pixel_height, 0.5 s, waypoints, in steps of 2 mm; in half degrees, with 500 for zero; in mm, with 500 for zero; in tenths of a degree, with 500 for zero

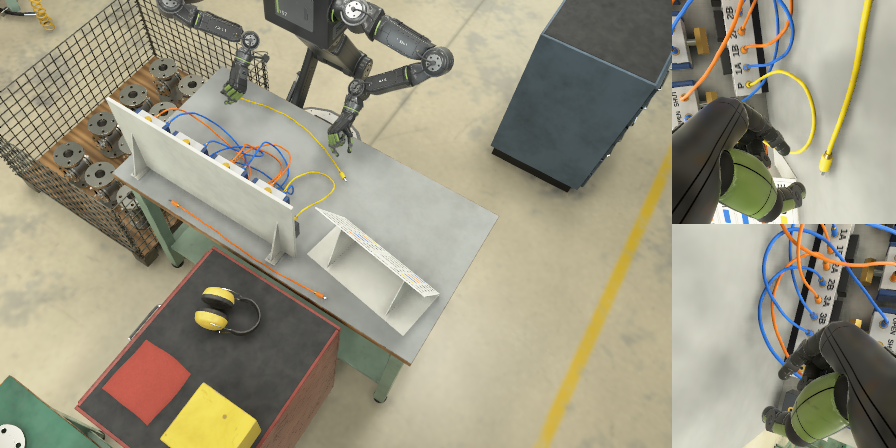R -356 1642 1423, -72 67 -18, 33 11 -94, 17, tips 15 24 124, 15 69 125, 6 44 74, -10 40 66, -21 39 59. L 78 1673 1207, 25 67 -70, 95 -2 32, 17, tips 15 -24 124, 16 -69 125, 6 -44 74, -10 -40 66, -21 -39 59. Base. Camera 2550, 3 88 48, 100 -3 0

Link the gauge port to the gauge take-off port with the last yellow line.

R227087422487521498499t500500501i500500500m500499500r501500500l500500500 L340167422500495503499t500500500i500499500m500501500r500500500l500500500 B500500500
